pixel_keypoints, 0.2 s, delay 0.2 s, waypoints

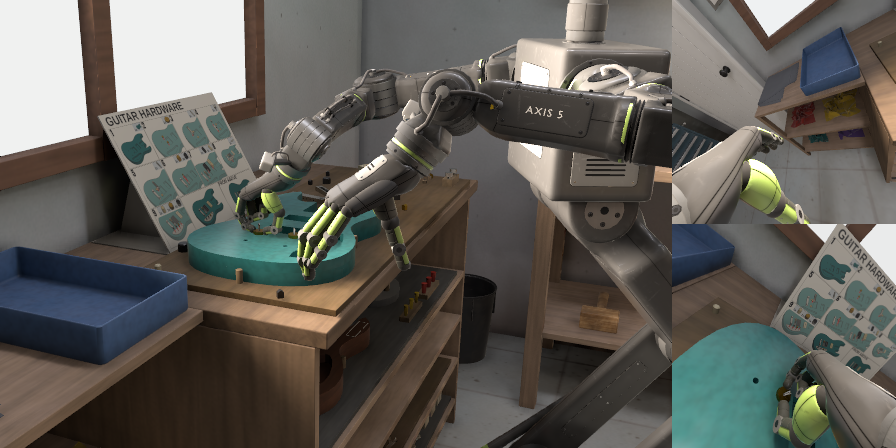R -147 22 1447, -1 96 29, -85 -16 50, 8, tips 15 31 107, 18 61 108, 6 45 62, -10 43 56, -22 42 51. L 24 47 914, -1 96 29, 99 -3 14, 96, tips 15 12 123, 21 -106 124, 4 -106 125, -13 -107 122, -28 -104 102. Base. Camera 496, 1 -96 -29

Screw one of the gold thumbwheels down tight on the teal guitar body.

R421426500426518501419515500t505517491i503485491m500500500r500500500l500500500 L520412501565554500472559500 B500500500
